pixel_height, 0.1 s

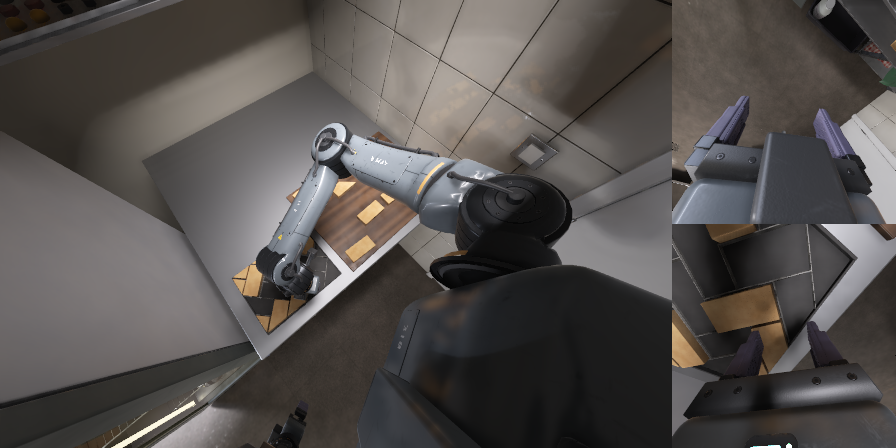R -98 774 100, 0 100 3, 99 0 -14, 63. L -117 805 -279, 0 100 0, 43 0 90, 94. Base. Head -64 67. Camera 841, 0 92 39, 100 0 0

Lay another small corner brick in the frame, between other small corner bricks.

R320274069504507499500 L294425037 B500500500 E500500
